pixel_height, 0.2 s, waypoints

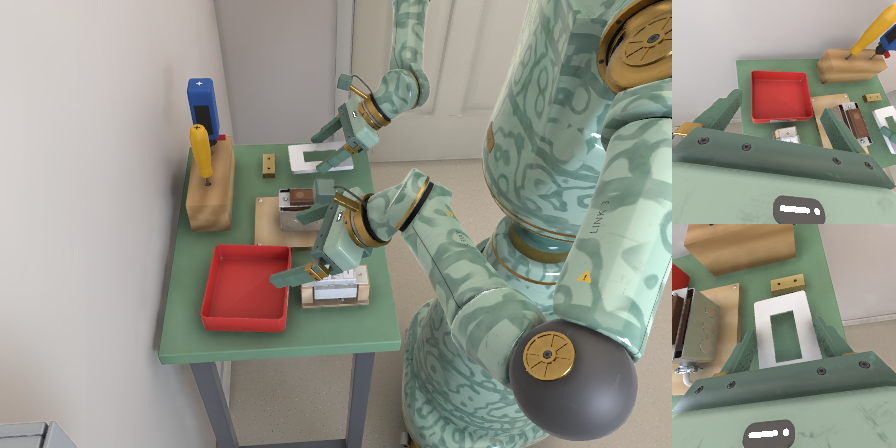R -15 724 853, -75 65 -12, -15 1 99, 78. L -47 612 511, -74 64 21, 26 -2 97, 110. Base. Camera 769, 2 74 67, 100 -2 0

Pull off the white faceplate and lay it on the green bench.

R320156033500500500493 L292246158 B500500499
